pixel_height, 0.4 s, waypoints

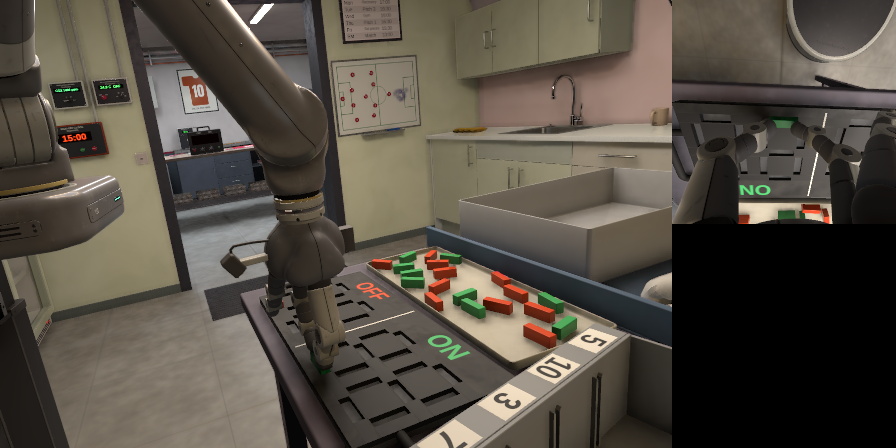R -58 291 520, -1 100 3, -37 -3 93, 18, tips 0 -23 175, 30 121 161, 0 19 176, -30 121 161. Camera 337, -3 24 97, 99 11 0

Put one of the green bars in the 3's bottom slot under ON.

R316341049500499500526t500487501i500505496m500514503r500505496
